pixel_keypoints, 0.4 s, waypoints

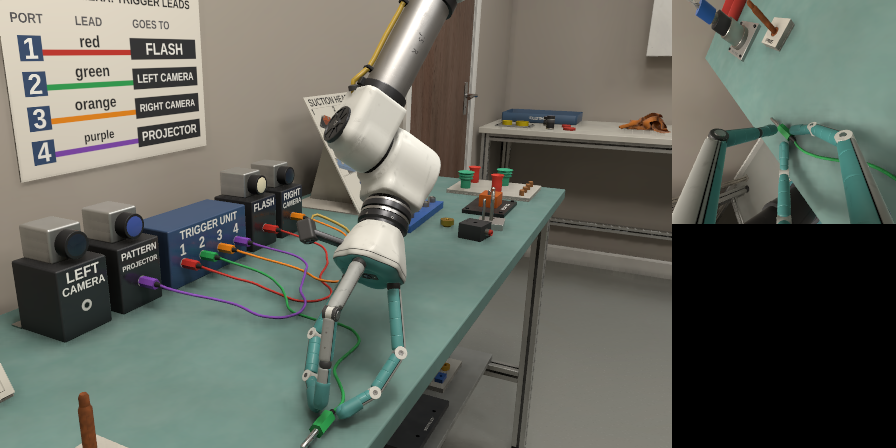R -8 183 617, -30 87 -40, 30 48 82, 21, tips 0 -18 199, 14 8 199, -14 8 199. Base. Camera 371, 0 -96 -28

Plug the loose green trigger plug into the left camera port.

R523622496482774491495790500t500498501i503502501m497502501 B500500500
